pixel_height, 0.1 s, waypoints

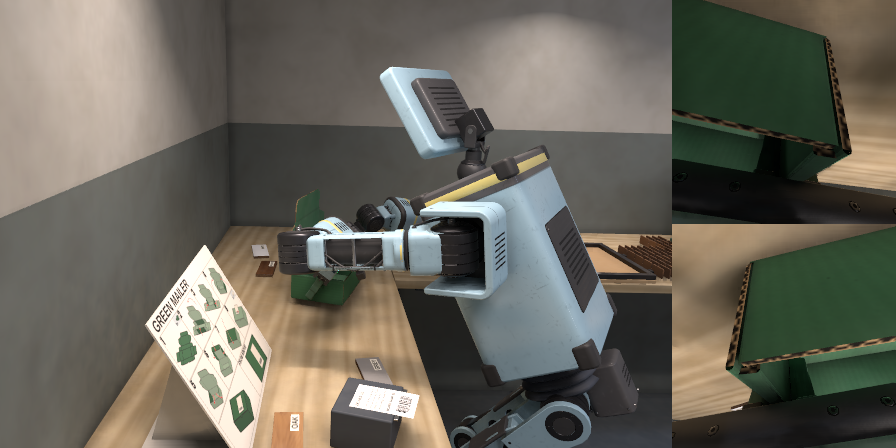R 15 588 1694, -50 85 17, -27 3 -96, 12. L -55 591 1468, -51 85 15, -27 1 -96, 9. Base. Camera 631, 1 25 97, 100 -3 0

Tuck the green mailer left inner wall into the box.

R334266042499500500488 L310293039500499500491 B504490521
